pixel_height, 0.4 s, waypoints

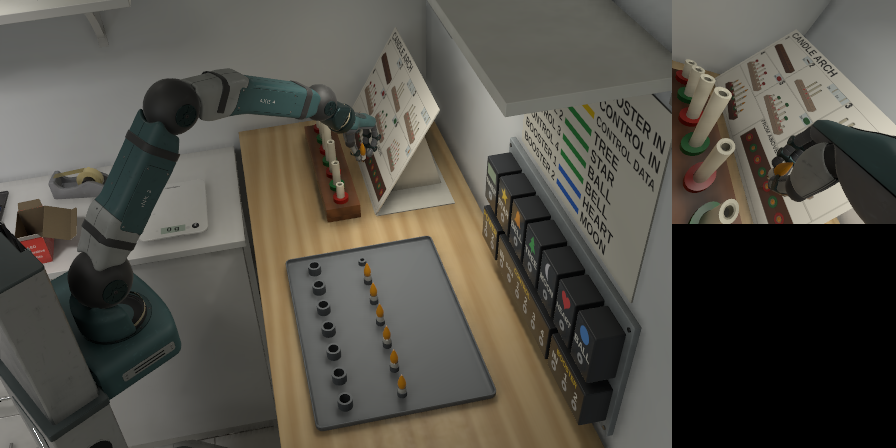R -12 1010 1470, 5 100 4, 74 -6 67, 10, tips 15 34 125, 24 59 125, 6 59 125. Base. Camera 1131, -5 64 77, 100 7 0

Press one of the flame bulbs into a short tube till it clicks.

R345107145501478499497t500502500i500498499m500500500 B500500500
